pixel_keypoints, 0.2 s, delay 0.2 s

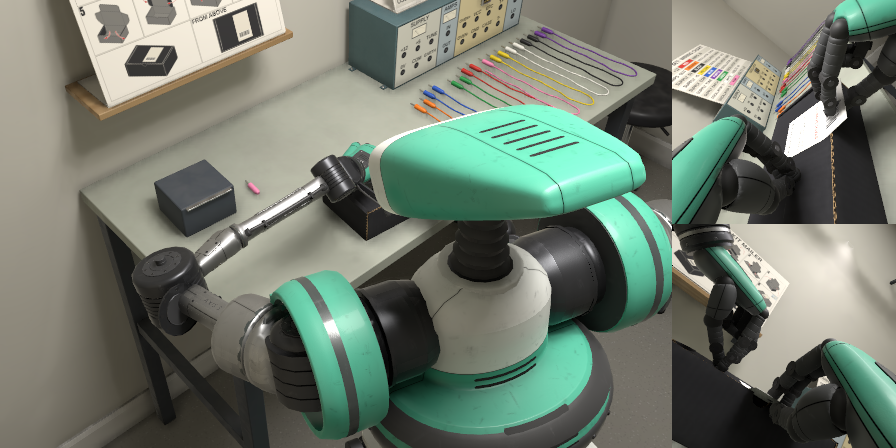R 173 -68 1438, -56 -15 82, -27 -90 -35, 0, tips 15 40 124, 25 53 126, 7 53 125, -9 41 59, -21 40 53. L 70 -78 1439, 2 37 93, -55 78 -29, 0, tips 13 -46 122, 23 -50 125, 7 -53 126, -10 -42 58, -22 -41 53. Base. Camera 1862, 0 -73 -68

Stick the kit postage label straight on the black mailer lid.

R629447496588448497585434498t501505499i499495498m500497499r499501499l500501499 L535402505531449504536437504t503497499i499503499m499505498r500500500l500500500
